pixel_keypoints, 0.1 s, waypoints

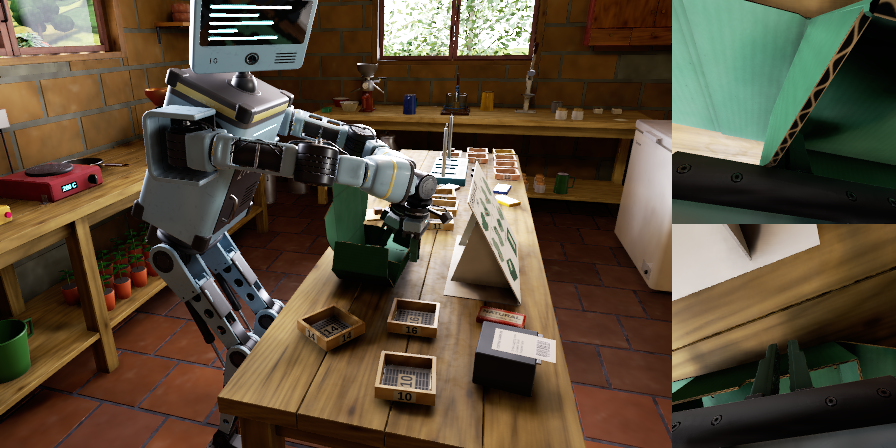R 219 90 1342, 0 94 35, -40 32 -86, 11. L 152 61 1549, -36 80 48, -38 35 -86, 2. Base. Camera 1406, -2 -93 -37

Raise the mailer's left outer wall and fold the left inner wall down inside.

R580488507579546504577550511 L561486503545530506546529500 B501501500
